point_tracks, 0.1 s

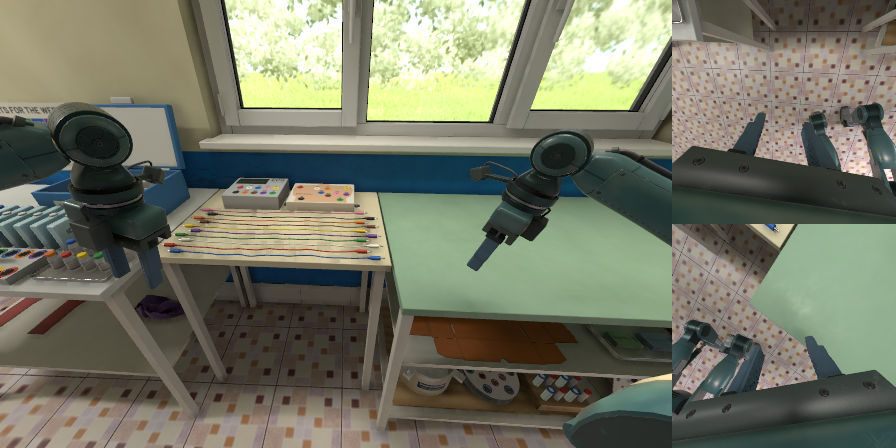R 280 60 473, -19 77 61, 69 -34 64, 59. L -309 77 382, -15 85 50, 96 25 -13, 51. Base. Head -16 32. Camera 455, 0 -85 -53
0: (520.2, 203.1, 0.401)
1: (473.6, 263.3, 0.448)
2: (486.2, 246.2, 0.498)
10: (113.8, 204.0, 0.322)
11: (156.2, 279.0, 0.377)
12: (117.1, 266.6, 0.386)
base: (0.000, 0.000, 0.000)
head: (-0.273, 0.556)

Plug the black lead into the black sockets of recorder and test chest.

0: (492.2, 199.3, 0.408)
1: (461.1, 258.5, 0.462)
2: (463.2, 247.4, 0.492)
10: (102.9, 211.2, 0.317)
11: (130.2, 285.8, 0.369)
12: (114.1, 273.9, 0.381)
